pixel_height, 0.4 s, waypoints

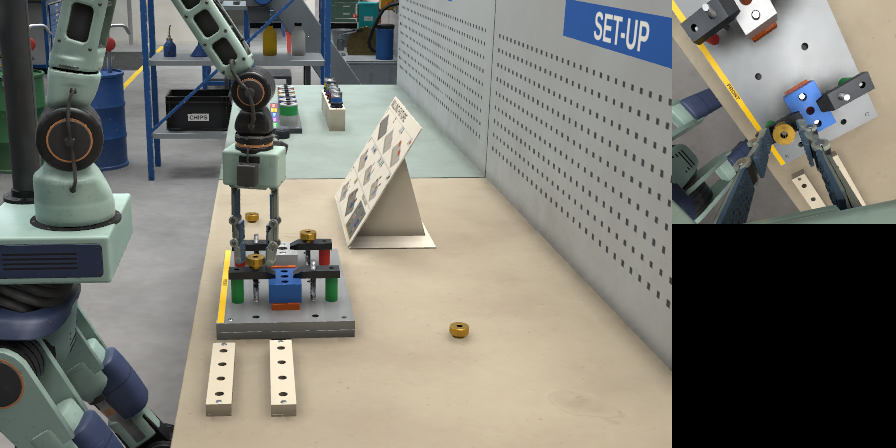R -133 507 1500, 0 100 0, 98 0 -20, 41. Base. Camera 630, 0 29 96, 100 -1 0

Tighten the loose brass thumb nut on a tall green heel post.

R255250122500398500500 B500500500
